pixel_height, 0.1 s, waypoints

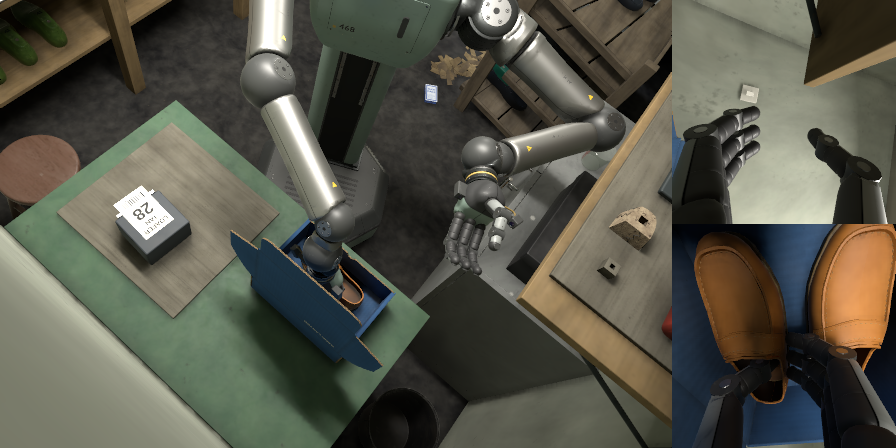R 161 1150 318, 12 98 -13, 72 1 70, 5, tips 0 -13 145, 23 11 146, 0 10 146, -23 8 146. L 373 752 301, -23 -22 -95, 27 -95 15, 55, tips 0 37 145, 23 -36 147, 0 -36 147, -23 -36 147. Base. Camera 1197, 16 90 40, 99 -17 0

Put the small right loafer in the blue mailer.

R319298055500500500502t500498499i500504500m500503500r500504500 L471259427509508500501t500500500i500500500m500500500r500500500 B500500500
